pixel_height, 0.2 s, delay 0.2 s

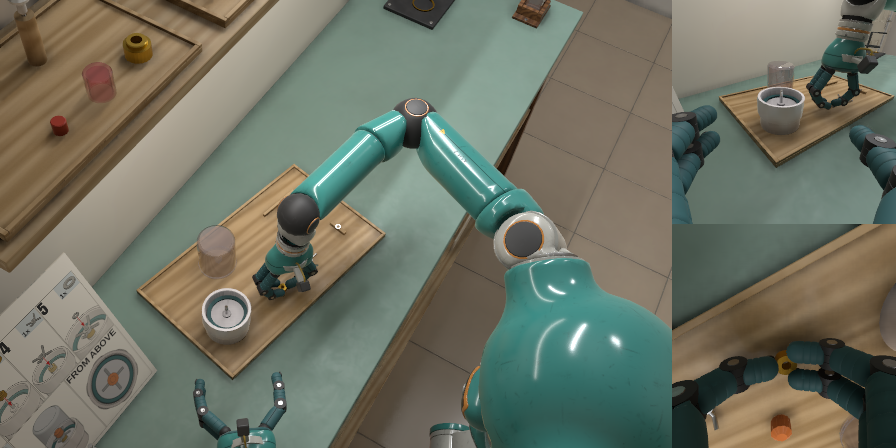R 11 1300 749, -8 100 -5, -91 -9 -41, 6, tips 0 -13 129, 12 10 130, -12 10 130. L -55 1205 507, -18 17 97, 98 -1 18, 108, tips 0 63 145, 12 -62 147, -12 -62 147. Base. Camera 1321, 7 82 57, 100 -9 0

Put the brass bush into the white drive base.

R281285034500498500494t500502498i500498499m500498499 L238385116t500499500i500499500m500499500 B500500500
